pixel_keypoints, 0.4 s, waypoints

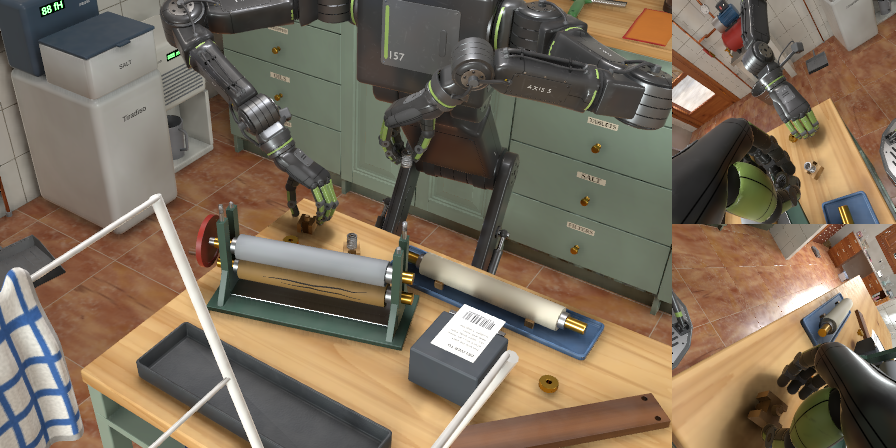R -53 -22 1674, -5 91 41, 96 15 -23, 42, tips 15 18 124, 21 75 125, 4 75 125, -13 76 122, -27 78 109. L 127 -125 1469, 1 81 59, 91 24 -35, 11, tips 15 -34 124, 21 -59 125, 4 -61 126, -12 -56 122, -27 -58 109. Base. Camera 1011, 0 -81 -59

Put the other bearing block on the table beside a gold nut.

R473356466452437472487450465t500494500i500507500m500507500r500507500l500507500 L574301500576394501566390499t500492498i499502500m501507497r500500500l500500500 B500500500
